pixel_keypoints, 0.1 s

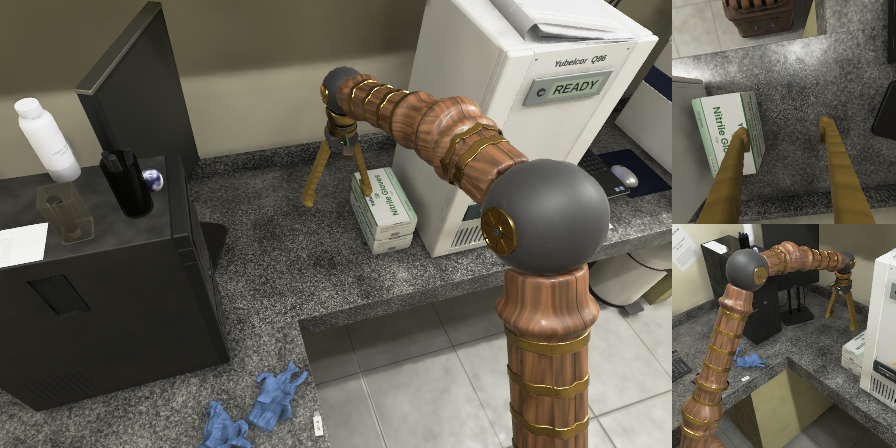R 3 -78 1155, -4 63 77, -96 19 -21, 140. Camera 1870, 6 -64 -77

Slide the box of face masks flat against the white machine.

R491422518518462517461478516
